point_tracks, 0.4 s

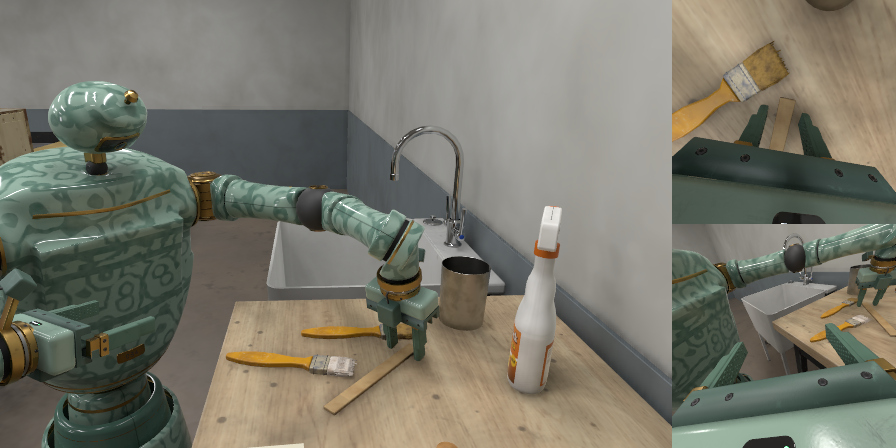R -306 130 650, 49 -11 87, 87 10 -48, 110. L 118 207 792, 14 88 46, 75 22 -63, 44. Camera 1356, 1 -95 -31
0: (23.9, 345.7, 0.546)
1: (86.6, 307.8, 0.681)
2: (147.3, 326.0, 0.619)
10: (399.4, 287.5, 0.736)
11: (420.7, 352.2, 0.772)
12: (389.2, 337.8, 0.812)

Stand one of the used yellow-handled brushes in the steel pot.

0: (23.8, 345.6, 0.546)
1: (86.6, 307.7, 0.681)
2: (147.2, 325.9, 0.619)
10: (387.0, 254.9, 0.725)
11: (414.1, 323.6, 0.753)
12: (381.1, 306.9, 0.806)
